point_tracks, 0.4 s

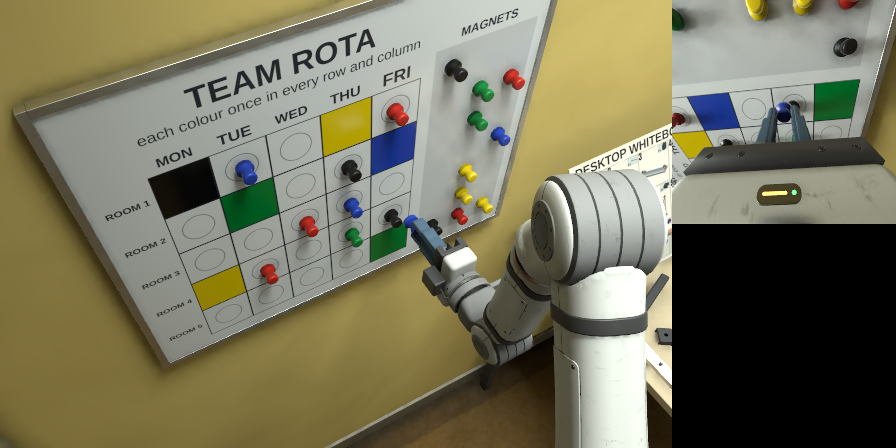R 141 13 1007, -45 -68 58, 3 64 77, 19. Camera 1880, -4 -63 -78
0: (459.9, 283.1, 0.938)
1: (420.0, 223.1, 0.992)
2: (418.2, 237.7, 1.023)

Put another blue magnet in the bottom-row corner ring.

0: (407.1, 317.2, 0.935)
1: (370.0, 255.3, 0.989)
2: (369.7, 268.6, 1.019)
